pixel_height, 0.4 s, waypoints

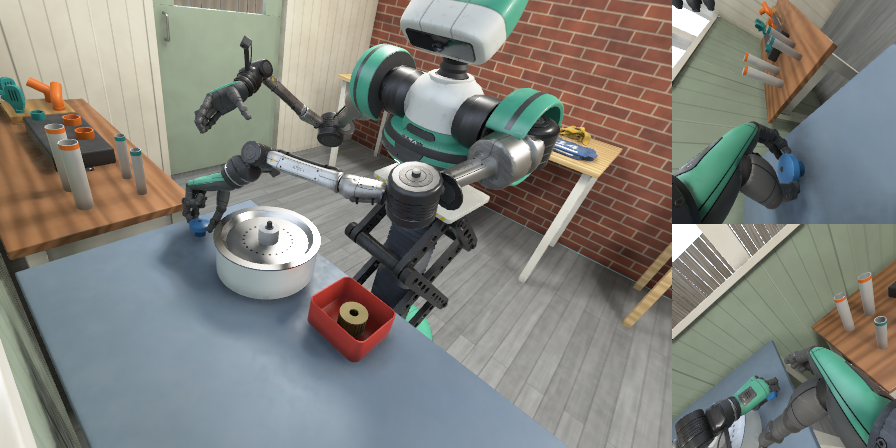R -232 317 874, 28 38 -88, -95 23 -20, 96, tips 15 -12 123, 21 106 124, 4 106 125, -13 107 122, -28 104 102. L -235 499 681, -21 90 -38, 87 0 -49, 38, tips 15 -18 124, 24 -71 125, 6 -72 125, -10 -40 59, -21 -40 53. Camera 533, 9 55 83, 99 -16 0

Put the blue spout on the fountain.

R223118216 L200199094500505500485t501485498i499507499m500508497r499498497l500499498
